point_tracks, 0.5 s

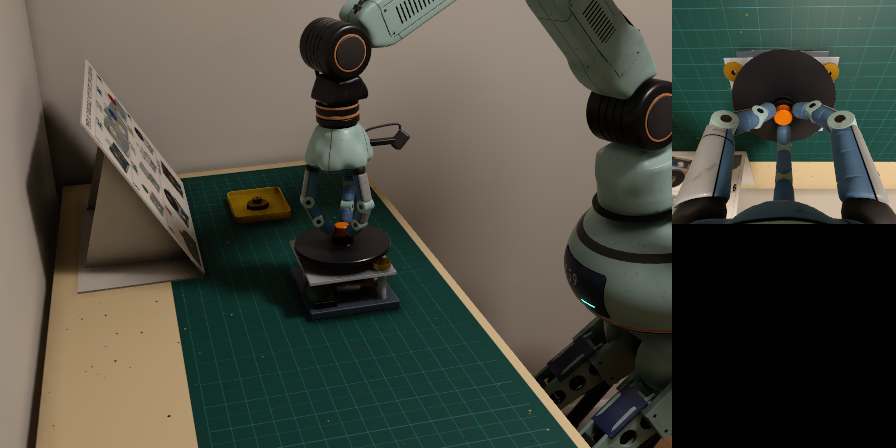R 8 -2 1288, 4 91 40, -29 40 -87, 23, tips 0 -19 147, 17 10 147, -16 9 147. Base. Camera 621, -3 -92 -40
0: (337.7, 141.6, 1.240)
1: (344.8, 215.5, 1.307)
2: (336.3, 227.2, 1.269)
3: (0.000, -0.019, 0.147)
4: (0.017, 0.010, 0.147)
5: (-0.016, 0.009, 0.147)
base: (0.000, 0.000, 0.000)

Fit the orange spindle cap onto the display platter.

0: (337.7, 141.6, 1.240)
1: (342.7, 218.3, 1.298)
2: (338.4, 224.2, 1.279)
3: (0.000, -0.007, 0.142)
4: (0.003, 0.001, 0.140)
5: (-0.001, 0.000, 0.140)
